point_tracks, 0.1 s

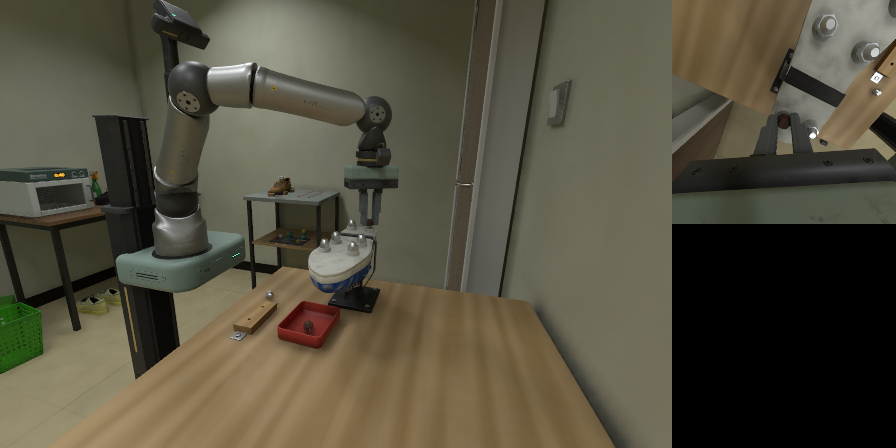R 76 -10 689, -1 97 25, -97 5 -23, 16. Base. Camera 348, 1 -97 -25
0: (370.4, 165.0, 0.659)
1: (375.8, 218.2, 0.693)
2: (360.9, 219.0, 0.685)
base: (0.000, 0.000, 0.000)

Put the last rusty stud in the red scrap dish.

0: (365.3, 152.3, 0.652)
1: (368.8, 207.1, 0.680)
2: (360.1, 207.4, 0.678)
